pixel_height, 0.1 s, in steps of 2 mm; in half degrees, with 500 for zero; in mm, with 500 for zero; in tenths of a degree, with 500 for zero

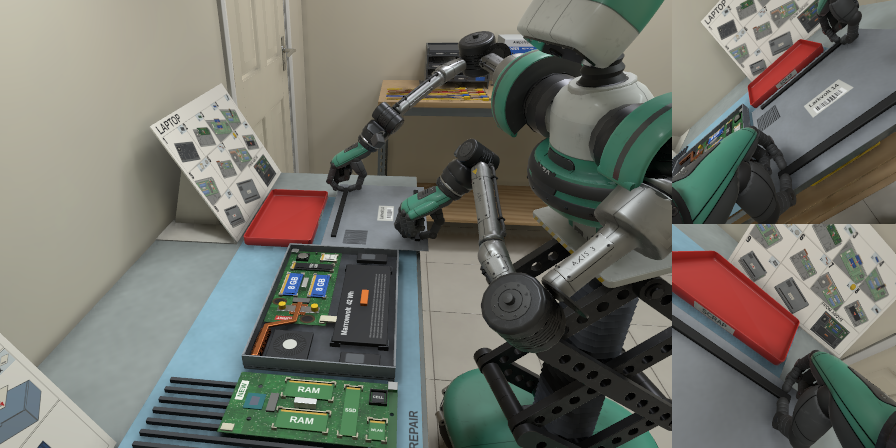R 16 512 1149, 0 100 -1, -99 0 13, 2, tips 17 34 107, 18 57 108, 6 45 63, -10 43 56, -22 41 51. L 162 510 886, 0 100 0, 99 0 -14, 2, tips 18 -34 107, 18 -56 109, 7 -45 63, -10 -43 56, -22 -42 51. Base. Camera 1330, -1 47 88, 100 2 0

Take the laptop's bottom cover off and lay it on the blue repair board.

R344191410500500500501t500499500i500501500m500499501r500500500l500500500 L415239411500500500502t500501500i500499500m500500500r500500500l500500500 B500500500
